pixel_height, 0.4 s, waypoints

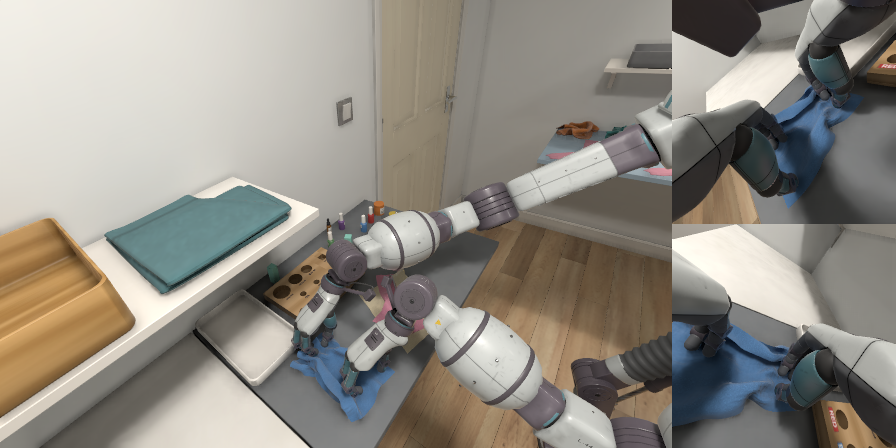R -111 735 507, -1 100 -1, -86 -1 -52, 14, tips 22 43 152, 29 77 153, 6 78 153. L 11 734 417, 0 100 0, 86 0 50, 58, tips 21 -20 153, 30 -100 155, 6 -96 155. Base. Camera 755, -5 57 82, 100 9 0

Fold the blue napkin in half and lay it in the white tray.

R318344018500500500504t500497501i500501501m500500501 L367375015499499501501t500499501i500501500m500499500 B500500500
